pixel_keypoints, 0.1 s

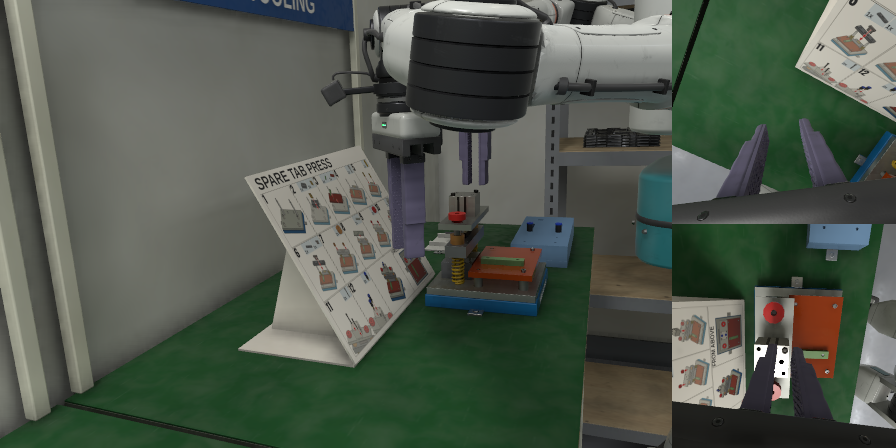R 249 -83 1053, 6 97 22, 86 6 -50, 18. L 92 25 753, 6 97 22, -20 -20 96, 39. Base. Camera 370, -6 -97 -22

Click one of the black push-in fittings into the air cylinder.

R637323499627424499648425499 L567388500563520500578535500 B500500500
